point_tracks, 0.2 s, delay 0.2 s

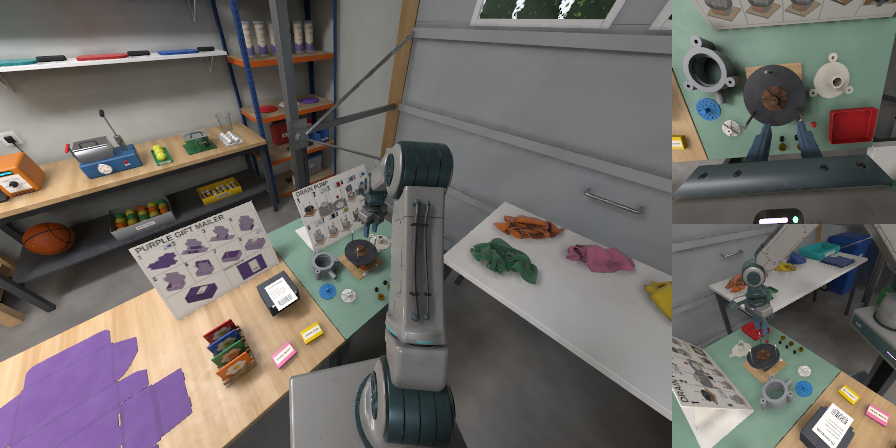R 137 30 893, 1 73 68, 78 -43 46, 35. Base. Camera 821, 0 -73 -68
0: (372.5, 207.1, 0.811)
1: (364.3, 233.7, 0.880)
2: (374.1, 227.6, 0.905)
base: (0.000, 0.000, 0.000)

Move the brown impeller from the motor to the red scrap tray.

0: (364.0, 214.5, 0.840)
1: (356.7, 239.7, 0.909)
2: (366.3, 233.7, 0.934)
